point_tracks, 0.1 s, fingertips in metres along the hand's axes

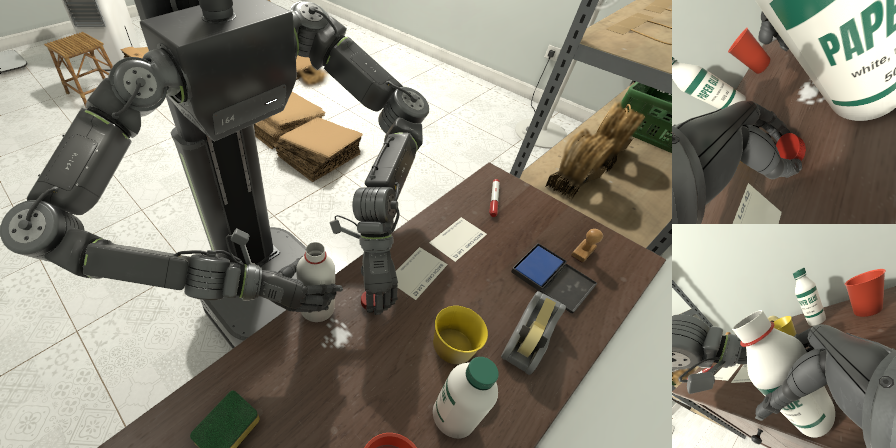R -32 96 765, 67 -20 71, 69 54 -49, 80, tips 13 -9 104, 17 88 104, 3 77 105, -10 78 102, -23 86 86. L 70 154 839, -1 68 73, -10 -73 68, 34, tips 13 -15 104, 17 -62 106, 3 -62 105, -10 -58 102, -23 -61 92. Camera 1536, 1 -68 -73
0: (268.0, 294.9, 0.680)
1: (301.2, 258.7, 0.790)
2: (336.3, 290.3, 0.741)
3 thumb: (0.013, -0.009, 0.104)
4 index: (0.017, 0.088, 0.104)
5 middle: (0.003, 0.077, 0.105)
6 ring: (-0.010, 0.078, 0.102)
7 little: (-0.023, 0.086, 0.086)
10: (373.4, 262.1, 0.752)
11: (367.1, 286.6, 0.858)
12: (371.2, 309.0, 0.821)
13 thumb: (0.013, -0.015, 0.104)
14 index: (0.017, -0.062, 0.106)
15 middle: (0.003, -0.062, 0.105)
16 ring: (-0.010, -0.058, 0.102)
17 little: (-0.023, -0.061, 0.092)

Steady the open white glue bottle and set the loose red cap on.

0: (268.1, 294.8, 0.680)
1: (303.5, 260.7, 0.787)
2: (333.8, 287.9, 0.745)
3 thumb: (0.013, 0.006, 0.107)
4 index: (0.018, 0.082, 0.106)
5 middle: (0.003, 0.075, 0.105)
7 little: (-0.023, 0.081, 0.089)
10: (373.7, 260.6, 0.748)
11: (367.7, 288.6, 0.849)
12: (370.9, 304.2, 0.823)
13 thumb: (0.015, -0.039, 0.098)
14 index: (0.017, -0.053, 0.103)
15 middle: (0.003, -0.057, 0.103)
17 little: (-0.023, -0.059, 0.092)
